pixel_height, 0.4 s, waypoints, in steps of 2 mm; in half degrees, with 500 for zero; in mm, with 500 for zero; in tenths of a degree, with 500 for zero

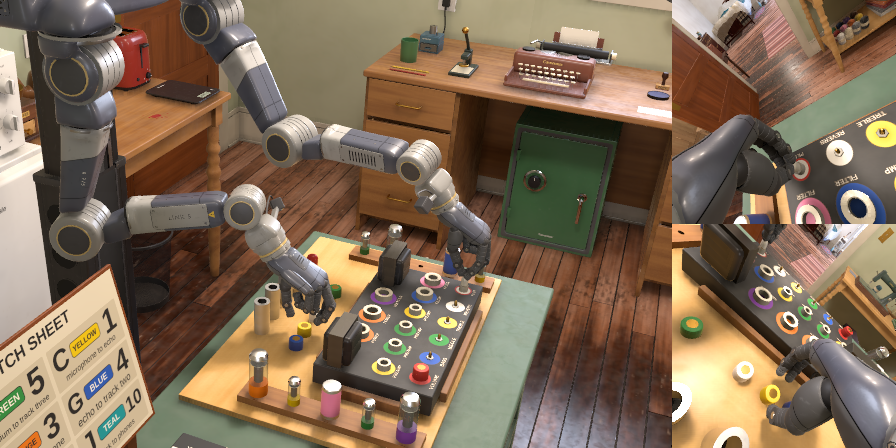R -8 857 1285, -1 100 1, 97 1 -24, 38, tips 15 20 125, 24 74 125, 6 73 125, -10 40 66, -21 39 60. L 298 814 1395, 0 100 0, -97 0 24, 0, tips 16 -44 122, 23 -54 124, 6 -53 124, -10 -40 65, -21 -39 58. Base. Camera 1754, 3 46 89, 100 -6 0

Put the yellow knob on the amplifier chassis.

R304312449500500500499t500500500i500500500m500500500r500500500l500500499 L460277461t500500499i500500500m500500501r500500501l500500501 B500500500
